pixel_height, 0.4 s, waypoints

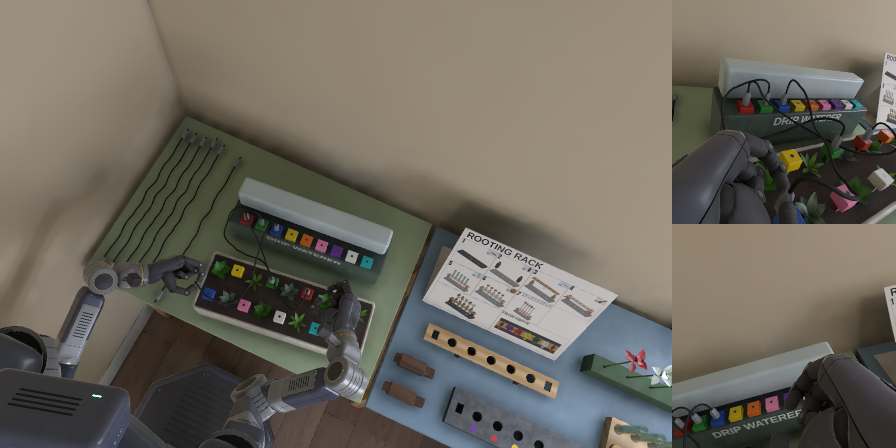R 66 1176 273, -56 63 54, 70 0 72, 12, tips 17 28 106, 17 66 108, 7 44 74, -10 41 66, -22 39 60. L -246 1308 320, 70 61 -39, -47 -2 -88, 2, tips 18 -34 107, 21 -56 109, 6 -46 62, -10 -43 55, -22 -42 51. Base. Camera 1477, 8 93 36, 100 -8 0

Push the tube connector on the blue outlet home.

R322292301t500500500i500500500m500499499r500500500l500500500 L207290151499500501498t502486493i500511493m500501500r500500500l500500500
